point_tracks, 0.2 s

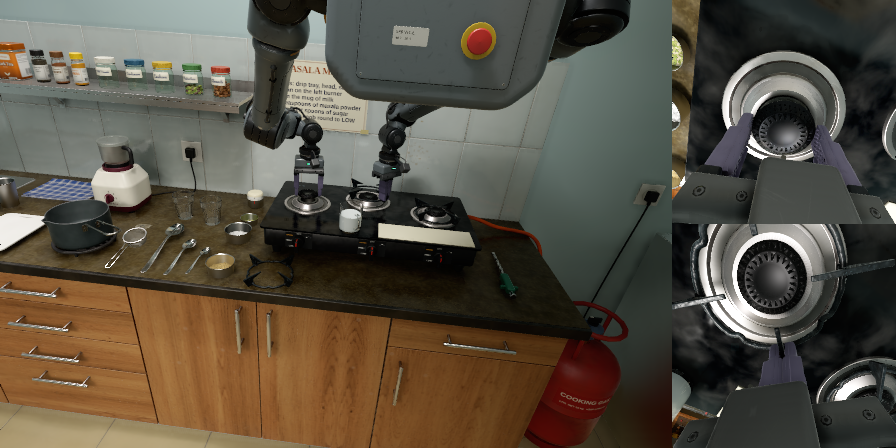R 164 -96 1339, -6 88 47, 77 -25 58, 4. L -95 -113 1343, -7 88 47, 100 3 10, 69. Base. Camera 693, 6 -88 -47
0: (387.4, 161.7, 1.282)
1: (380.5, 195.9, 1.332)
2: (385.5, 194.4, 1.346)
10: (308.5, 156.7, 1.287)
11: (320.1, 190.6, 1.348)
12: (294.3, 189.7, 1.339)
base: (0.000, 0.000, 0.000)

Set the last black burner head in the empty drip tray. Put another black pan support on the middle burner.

0: (386.7, 163.9, 1.288)
1: (380.1, 197.6, 1.339)
2: (384.2, 196.4, 1.351)
10: (308.5, 158.6, 1.289)
11: (318.7, 192.3, 1.350)
12: (295.7, 191.6, 1.342)
